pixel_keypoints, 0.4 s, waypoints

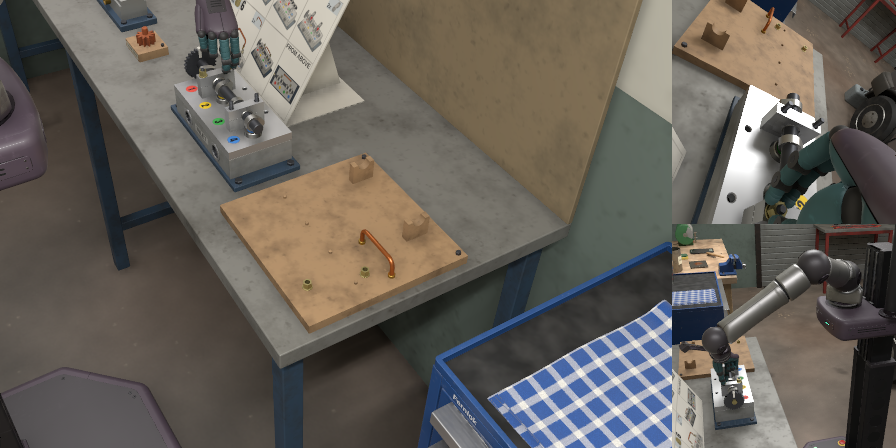R -209 -314 1566, -3 73 68, 27 66 -70, 7, tips 11 35 124, 23 53 124, 6 60 127, -9 40 58, -21 40 52. Base. Camera 971, 3 -73 -69

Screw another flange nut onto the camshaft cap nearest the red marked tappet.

R387175500392254499391262501t510526490i498495498m499479489r499501499l500501499 B500500500
